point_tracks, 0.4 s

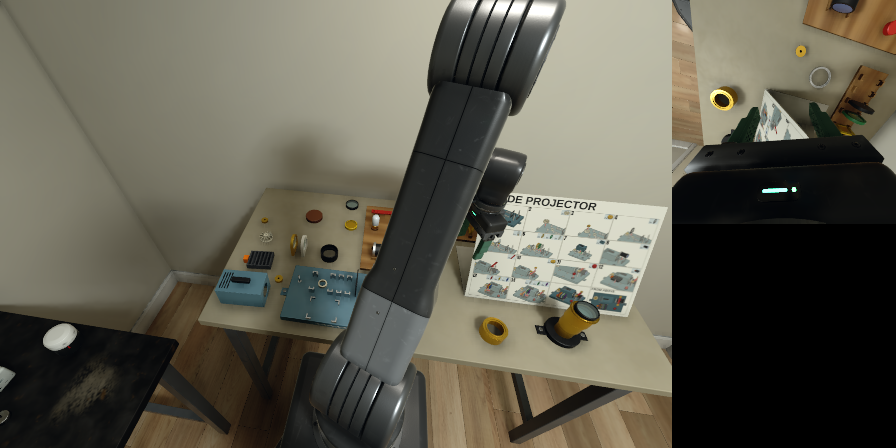R 342 48 773, 0 72 70, -20 -68 70, 71. Base. Camera 751, 0 -71 -70
0: (484.7, 206.5, 0.690)
1: (478.2, 255.4, 0.741)
2: (459.9, 229.5, 0.805)
base: (0.000, 0.000, 0.000)

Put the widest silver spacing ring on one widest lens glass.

0: (458.1, 204.5, 0.783)
1: (450.7, 248.4, 0.834)
2: (441.7, 225.1, 0.899)
